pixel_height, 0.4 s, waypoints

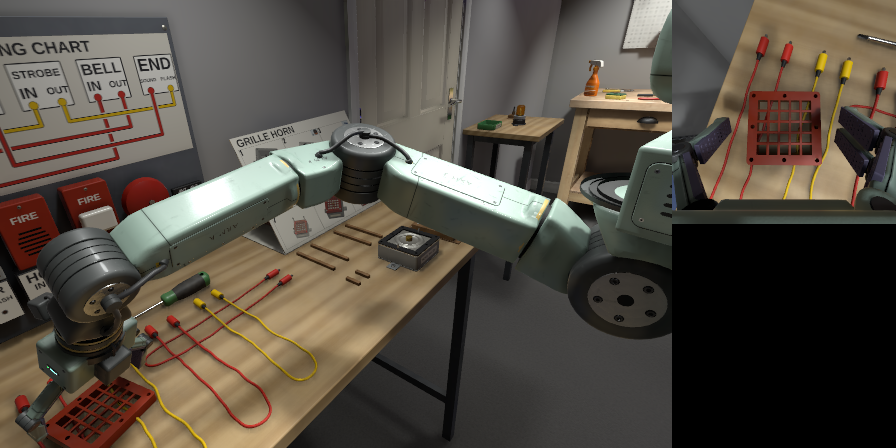R -358 400 350, -44 87 20, 41 0 91, 117. Base. Camera 449, -3 44 90, 100 6 0

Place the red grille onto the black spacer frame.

R097405018
